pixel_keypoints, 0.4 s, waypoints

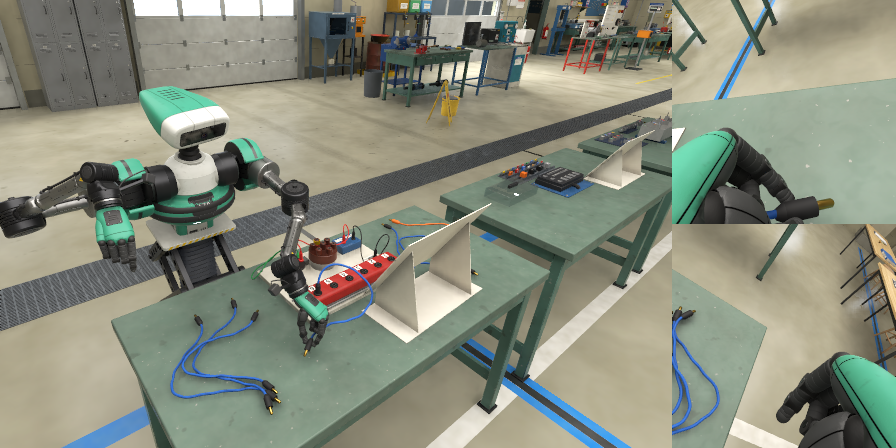R -493 92 1022, -2 87 48, 52 42 -74, 14, tips 15 26 124, 15 68 125, 7 43 74, -10 40 66, -22 39 60. L -72 327 1185, -14 95 28, -94 -21 26, 3, tips 15 -35 124, 16 -60 125, 6 -44 66, -9 -41 58, -21 -40 52. Base. Camera 917, 4 -88 -48

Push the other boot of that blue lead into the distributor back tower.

R285490500295549503297562498t500500500i499500500m500500500r500500500l500500500 L479563475473623476478624477t502479492i503520492m500500497r499499499l500500500 B500500500
